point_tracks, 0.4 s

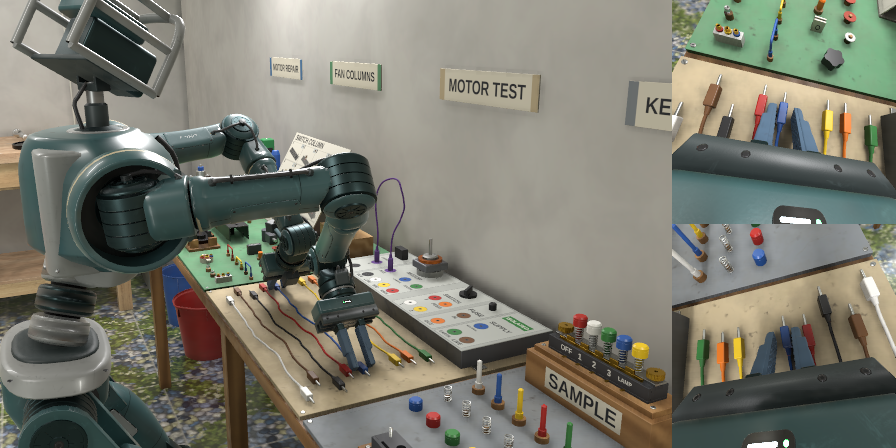R 45 244 1219, 30 85 -44, -91 12 -39, 22. L -138 139 1612, -28 51 81, 91 -12 39, 22. Base. Camera 572, -1 -96 -26
0: (339.9, 299.7, 1.271)
1: (370.8, 358.0, 1.227)
2: (349.6, 362.7, 1.211)
10: (287.9, 258.2, 1.514)
11: (284.6, 280.8, 1.620)
12: (267.8, 283.5, 1.604)
base: (0.000, 0.000, 0.000)

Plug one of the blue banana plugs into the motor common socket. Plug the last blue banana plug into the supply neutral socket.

0: (339.9, 300.7, 1.272)
1: (365.3, 360.3, 1.223)
2: (355.2, 362.5, 1.215)
10: (288.0, 258.5, 1.515)
11: (280.7, 281.8, 1.616)
12: (272.0, 283.2, 1.608)
